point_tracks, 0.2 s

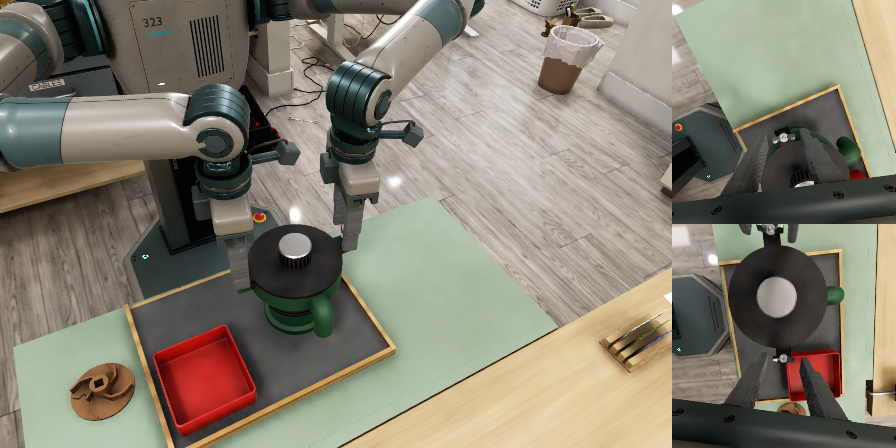R -148 64 762, -5 69 72, 26 70 -66, 50. L 15 11 839, -6 69 72, 24 71 -67, 50. Base. Camera 781, 5 -70 -72
0: (229.3, 208.6, 0.676)
1: (234.6, 248.0, 0.785)
2: (240.6, 282.9, 0.739)
10: (349.6, 174.6, 0.753)
11: (349.5, 244.7, 0.816)
12: (338.9, 214.9, 0.862)
base: (0.000, 0.000, 0.000)

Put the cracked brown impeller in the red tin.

0: (198.7, 206.2, 0.646)
1: (208.6, 247.6, 0.755)
2: (213.2, 283.9, 0.709)
10: (350.8, 164.1, 0.739)
11: (350.6, 236.2, 0.802)
12: (339.8, 206.4, 0.849)
